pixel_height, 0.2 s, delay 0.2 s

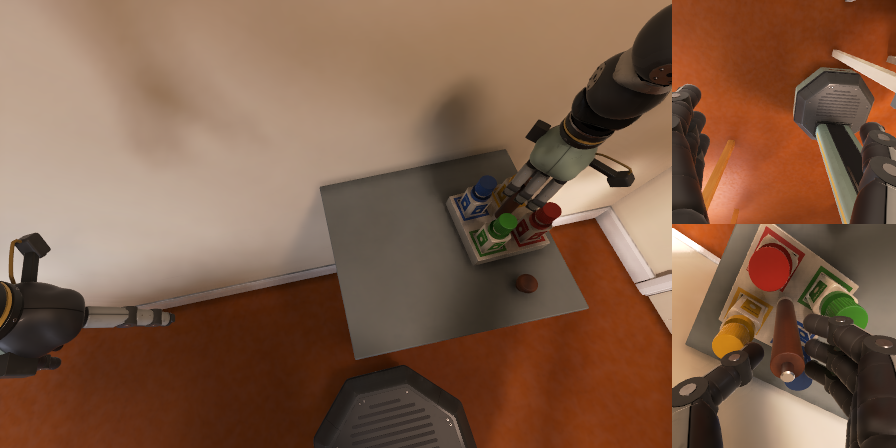R 327 532 308, -1 100 1, -65 0 -76, 34, tips 0 -26 145, 23 24 146, 0 25 147, -23 25 147. L -333 430 44, 0 100 0, 98 0 22, 126, tips 0 76 145, 23 -74 147, 0 -74 147, -23 -74 147. Base. Camera 707, -5 91 41, 100 6 0

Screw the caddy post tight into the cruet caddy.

R526185175501394499499t500501500i500499499m500501500r500499499 L106331277 B500500500
